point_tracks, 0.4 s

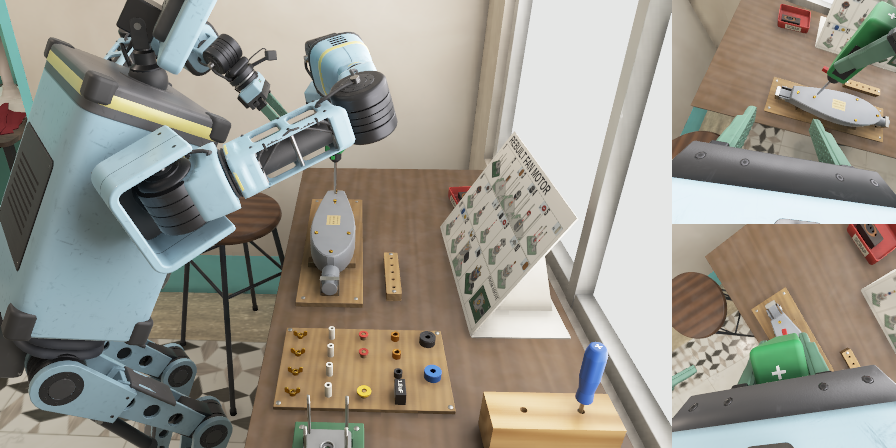R 2 -218 1332, 12 67 73, 94 17 -31, 42. L -134 -261 1404, 63 66 40, 2 50 -87, 75. Base. Camera 716, 0 -87 -49
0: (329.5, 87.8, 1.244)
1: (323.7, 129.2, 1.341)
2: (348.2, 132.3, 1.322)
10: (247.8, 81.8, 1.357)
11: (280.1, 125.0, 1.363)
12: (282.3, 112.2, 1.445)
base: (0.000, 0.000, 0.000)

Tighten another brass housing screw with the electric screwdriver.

0: (329.7, 88.0, 1.245)
1: (325.9, 129.5, 1.341)
2: (346.3, 132.2, 1.325)
10: (247.7, 81.8, 1.356)
11: (280.0, 125.0, 1.363)
12: (282.3, 112.3, 1.445)
